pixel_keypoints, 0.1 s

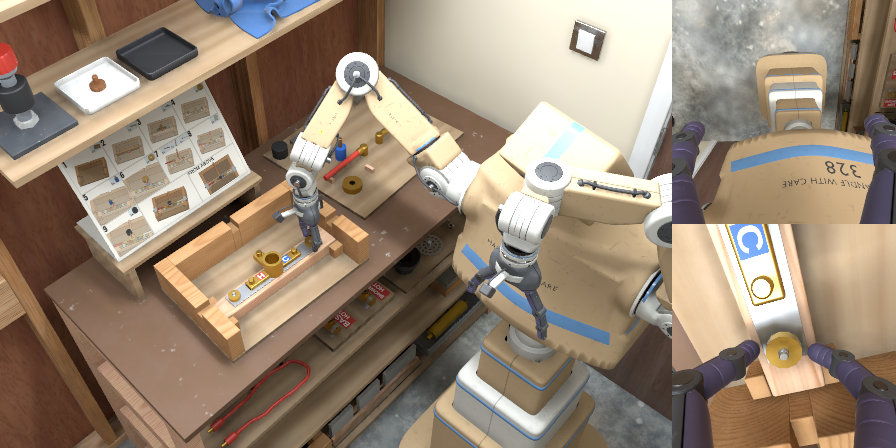R -66 39 1831, 4 68 74, -43 -65 63, 39, tips 0 -28 146, 0 27 147. L 301 150 1271, 5 67 74, -72 -49 49, 126, tips 0 75 146, 0 -74 147. Base. Camera 1446, -4 -67 -74

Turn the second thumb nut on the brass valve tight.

R470474501478534501469511501t500500500i500501500 L677561500635592500703660500 B500500500
